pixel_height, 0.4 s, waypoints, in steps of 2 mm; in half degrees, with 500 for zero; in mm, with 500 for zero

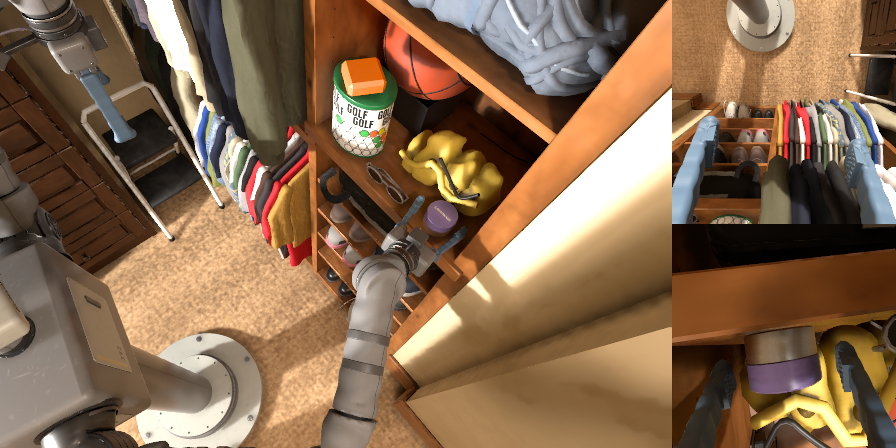R 260 798 413, 62 34 71, -75 0 66, 100. L -367 560 496, 0 100 0, -52 0 86, 124. Camera 2007, 3 90 44, 100 -4 0

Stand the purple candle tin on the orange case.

R442214601499500501500 L110105724
